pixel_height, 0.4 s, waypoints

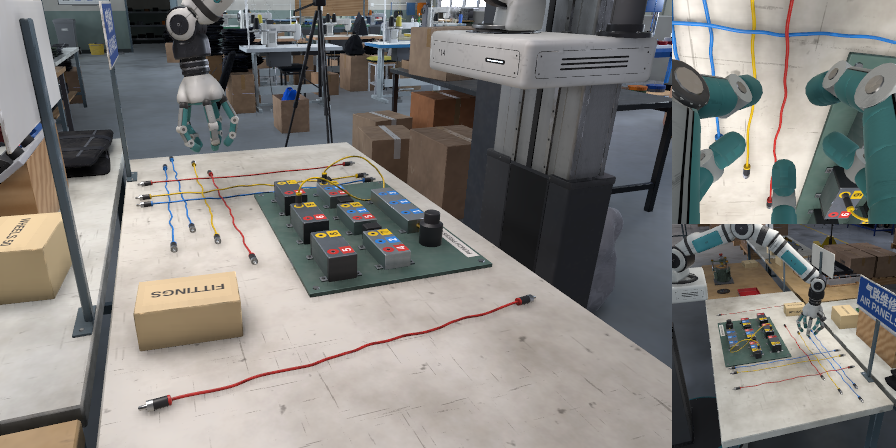R -284 292 1170, 13 99 -6, 88 -14 -46, 56, tips 0 -36 146, 34 -11 146, 21 29 146, -21 29 147, -34 -11 146. Base. Camera 437, 0 39 92, 100 0 0

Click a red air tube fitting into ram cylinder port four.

R214186039500500500501t500500500i500500500m500501500r500500500l500500500 B500500500
